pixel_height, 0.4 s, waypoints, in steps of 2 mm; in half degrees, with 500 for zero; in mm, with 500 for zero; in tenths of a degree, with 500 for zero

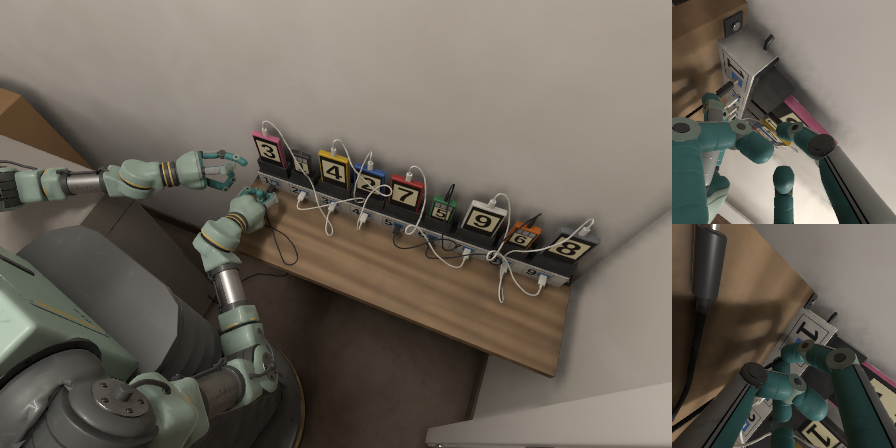R -224 875 562, 28 52 81, 19 -85 49, 12, tips 0 27 99, 7 1 141, -7 1 140. L -273 788 603, 93 21 31, -25 -27 93, 10, tips 0 0 147, 16 -10 108, -17 -10 109. Base. Camera 1705, -4 88 48, 100 5 0

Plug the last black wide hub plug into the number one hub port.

R268191416500500500499t500501501i486499492m514499492 L240162459500500500499t500500499i500500501m500500500 B500500500
